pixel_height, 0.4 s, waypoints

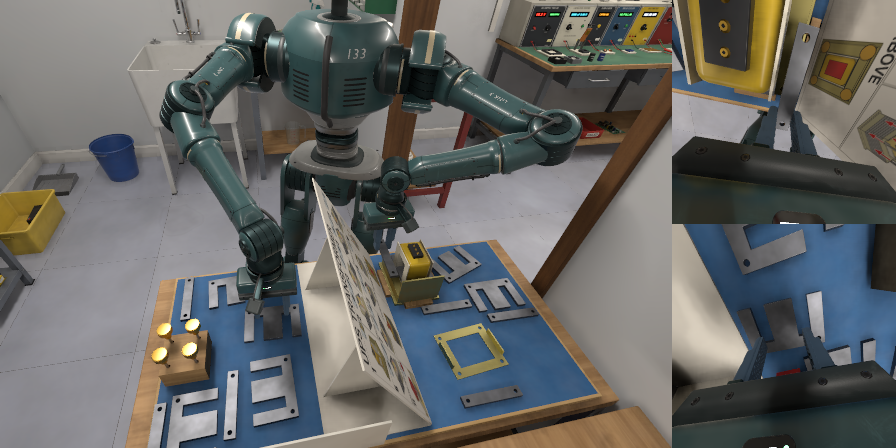R -112 638 438, 0 100 0, -99 0 -16, 50. L 142 618 628, 0 100 1, -98 0 -20, 20. Base. Camera 693, 3 66 75, 100 -4 0

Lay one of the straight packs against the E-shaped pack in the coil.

R271309055 L384249057499500500489 B500500500
